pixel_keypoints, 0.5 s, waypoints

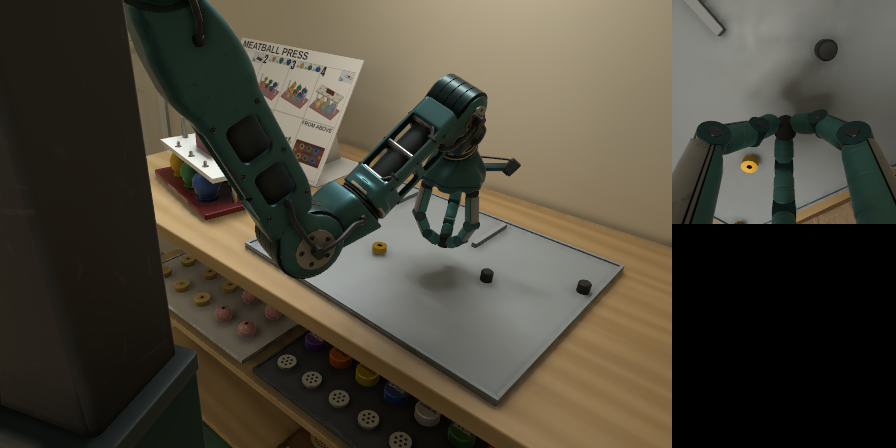R 178 19 829, -3 88 47, -41 42 -81, 13, tips 0 -14 151, 14 8 151, -12 7 152. Base. Camera 468, 3 -88 -47

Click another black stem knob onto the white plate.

R519329590515422586516434581t500525484i470482476m531482475 B500500500
